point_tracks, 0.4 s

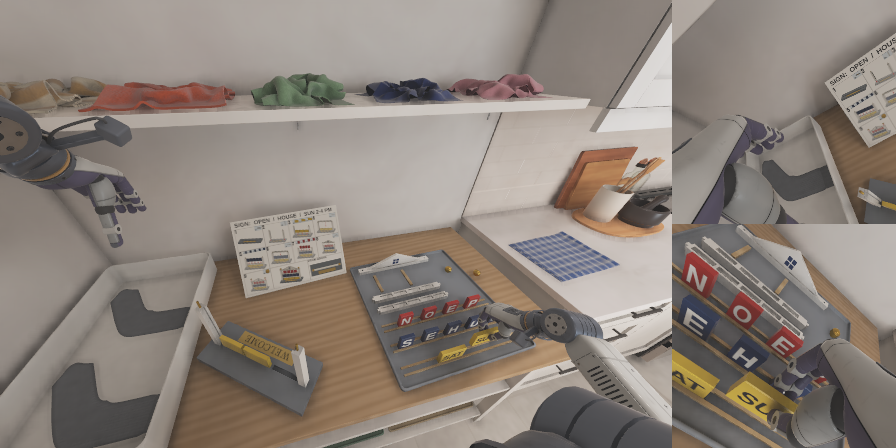R 452 322 665, 0 81 58, -28 -56 78, 7, tips 15 35 124, 24 57 126, 6 57 125, -9 40 59, -21 39 54. L -386 -5 415, 0 82 57, 37 53 -76, 96, tips 15 12 123, 21 -106 124, 4 -106 125, -13 -107 122, -28 -104 102. Base. Head -22 35. Camera 745, 0 -82 -57
0: (504.7, 307.4, 0.596)
1: (490.9, 335.8, 0.655)
2: (483.4, 327.2, 0.676)
3: (0.015, 0.035, 0.124)
4: (0.024, 0.057, 0.126)
5: (0.006, 0.057, 0.125)
6: (-0.009, 0.040, 0.059)
7: (-0.021, 0.039, 0.054)
10: (85.0, 156.4, 0.346)
11: (114.7, 238.9, 0.370)
12: (136.2, 205.6, 0.459)
13: (0.015, 0.012, 0.123)
14: (0.021, -0.106, 0.124)
15: (0.004, -0.106, 0.125)
16: (-0.013, -0.107, 0.122)
17: (-0.028, -0.104, 0.102)
base: (0.000, 0.000, 0.000)
head: (-0.377, 0.612)

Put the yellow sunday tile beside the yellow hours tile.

0: (470.8, 297.9, 0.570)
1: (459.4, 326.9, 0.632)
2: (452.8, 321.4, 0.646)
3: (0.017, 0.047, 0.120)
4: (0.023, 0.051, 0.123)
5: (0.006, 0.051, 0.122)
6: (-0.010, 0.041, 0.057)
7: (-0.021, 0.041, 0.052)
10: (84.5, 156.5, 0.345)
11: (114.4, 239.1, 0.370)
12: (135.9, 205.7, 0.459)
